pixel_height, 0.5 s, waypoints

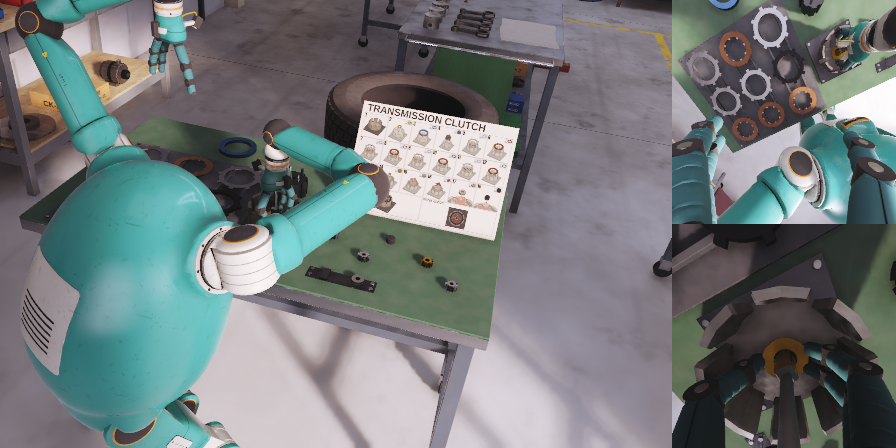R -86 902 1321, -1 100 2, 63 -1 77, 40, tips 0 -29 145, 12 29 146, -12 28 146. L -327 562 1353, 0 100 0, 68 0 -73, 126, tips 0 75 145, 12 -74 147, -12 -74 147. Base. Camera 945, 5 57 82, 100 -8 0

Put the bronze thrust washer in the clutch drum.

R274214042500500500510t500494500i500506500m500506500 L173077383 B500500500
